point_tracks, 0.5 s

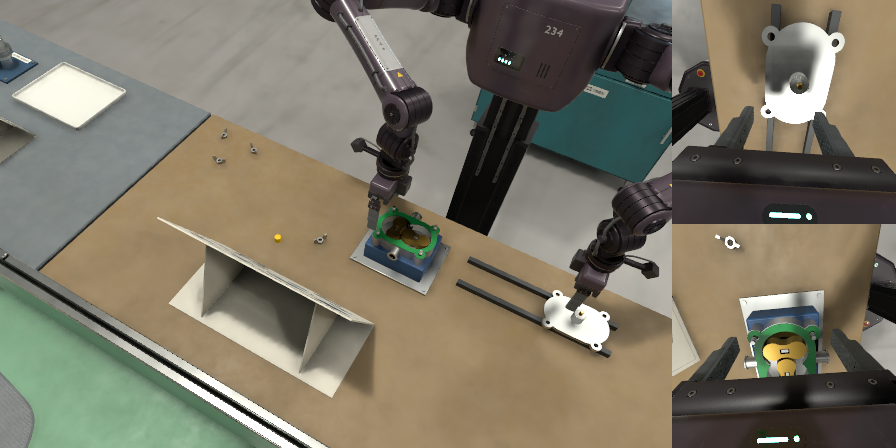R 111 -39 1252, -6 62 78, 50 -66 56, 110. L 526 148 1192, -5 62 79, -49 67 -56, 71. Base. Camera 1088, 5 -62 -78
0: (390.4, 169.6, 1.157)
1: (370.3, 224.8, 1.215)
2: (395.6, 188.1, 1.288)
10: (599.7, 259.8, 1.098)
11: (570.7, 306.4, 1.167)
12: (580.9, 275.7, 1.217)
base: (0.000, 0.000, 0.000)

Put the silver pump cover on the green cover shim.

0: (335.2, 152.9, 1.218)
1: (318.5, 206.2, 1.276)
2: (345.5, 172.1, 1.349)
10: (610.3, 275.5, 1.088)
11: (578.2, 328.7, 1.147)
12: (592.3, 283.6, 1.219)
